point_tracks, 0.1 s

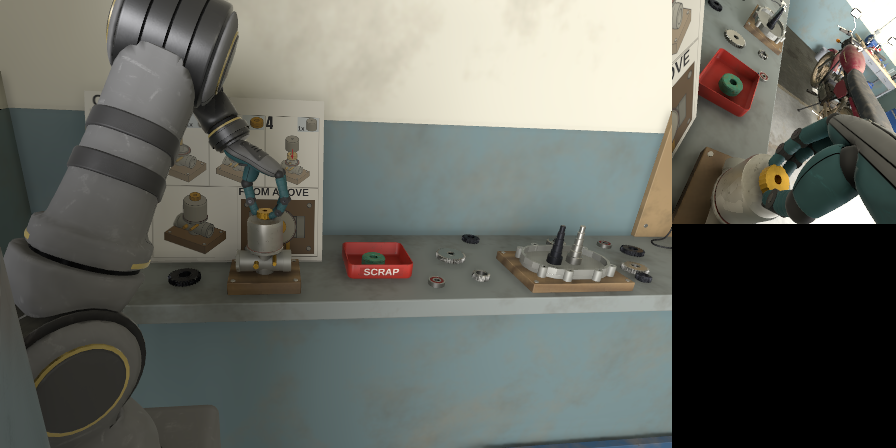R -116 -23 708, -6 93 36, 96 15 -23, 18, tips 9 24 104, 20 54 105, 5 55 105. Base. Camera 376, 6 -93 -36
0: (264.1, 135.2, 0.665)
1: (253.3, 207.1, 0.713)
2: (274.8, 210.5, 0.704)
3: (0.009, 0.024, 0.104)
4: (0.020, 0.054, 0.105)
5: (0.005, 0.055, 0.105)
base: (0.000, 0.000, 0.000)

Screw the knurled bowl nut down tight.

0: (264.3, 135.5, 0.664)
1: (258.6, 207.7, 0.713)
2: (270.1, 210.6, 0.703)
3: (0.017, 0.053, 0.091)
4: (0.018, 0.040, 0.099)
5: (0.004, 0.040, 0.098)
